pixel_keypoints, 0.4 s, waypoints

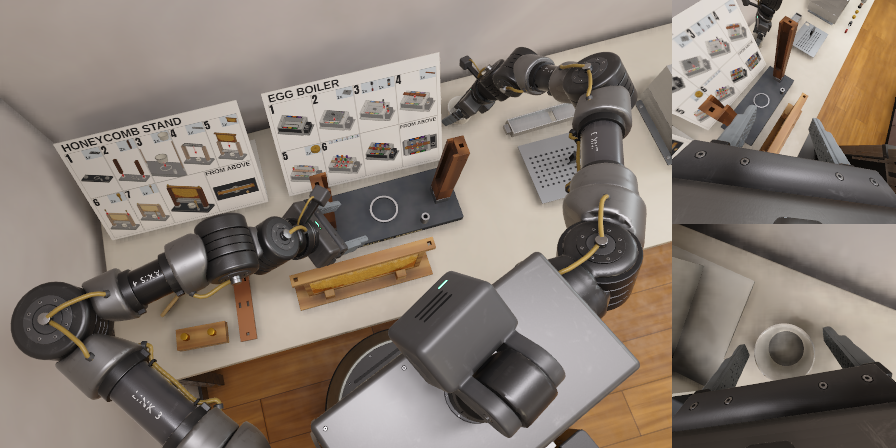R 333 -317 1415, -25 8 97, 64 -74 22, 104. L 20 0 959, 59 -16 79, 59 76 -29, 74. Base. Camera 1284, -5 -32 -95

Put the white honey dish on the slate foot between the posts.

R644304501612341504630309498 L468516500 B500500500
